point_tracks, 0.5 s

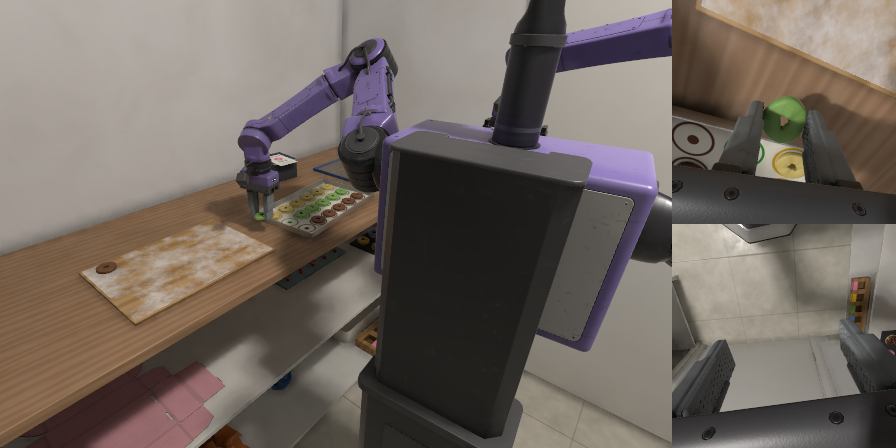R 379 -140 864, -2 89 46, -82 -27 50, 94. L -205 -30 1078, -2 89 46, -89 -23 39, 37. Base. Camera 534, 2 -89 -46
0: (518.8, 104.0, 0.808)
1: (534.0, 164.8, 0.835)
2: (480.3, 155.0, 0.892)
10: (257.8, 170.9, 1.023)
11: (252.6, 209.9, 1.089)
12: (269.3, 214.3, 1.067)
base: (0.000, 0.000, 0.000)

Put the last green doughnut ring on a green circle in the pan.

0: (518.9, 104.0, 0.808)
1: (534.0, 164.8, 0.835)
2: (480.3, 154.9, 0.892)
10: (286.1, 166.0, 1.076)
11: (280.6, 203.1, 1.145)
12: (295.3, 207.8, 1.118)
